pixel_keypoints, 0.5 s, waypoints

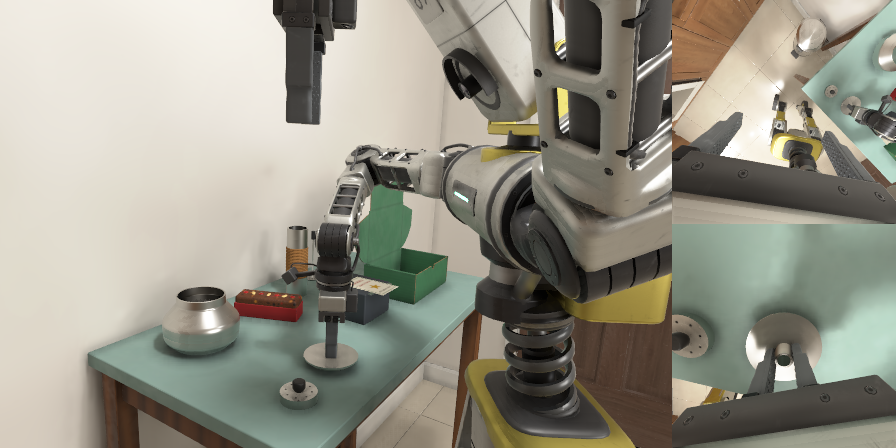R -9 233 889, -3 98 20, 3 -20 98, 23. L -29 -107 448, -3 98 20, 3 -20 98, 110. Base. Camera 440, 3 -98 -20

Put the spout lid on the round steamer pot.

R468537500466632513468626488 L472135500 B500500500
